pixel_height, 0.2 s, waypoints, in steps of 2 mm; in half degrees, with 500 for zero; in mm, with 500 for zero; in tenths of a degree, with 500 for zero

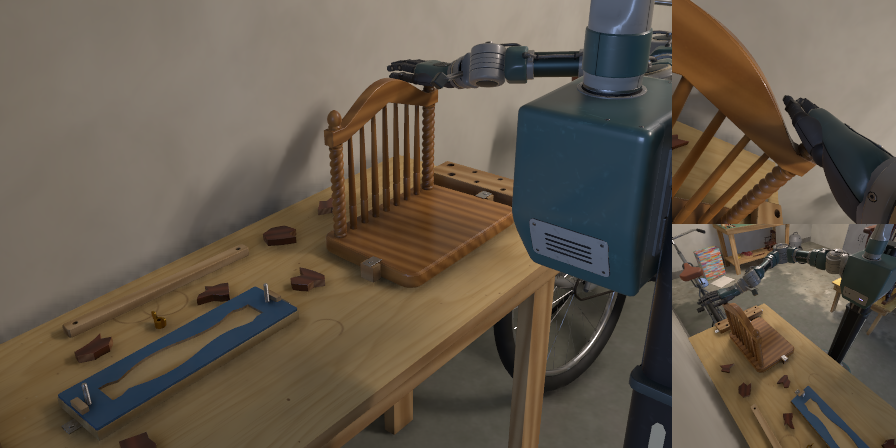R 150 531 1582, -30 87 40, -53 -49 69, 29, tips 56 104 75, 26 143 97, 4 153 102, -17 144 98, -40 123 85. Base. Camera 1558, -2 46 89, 100 5 0

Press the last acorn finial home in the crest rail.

R416111504499500500500t500501499i500500500m500500500r500500501 B500500500
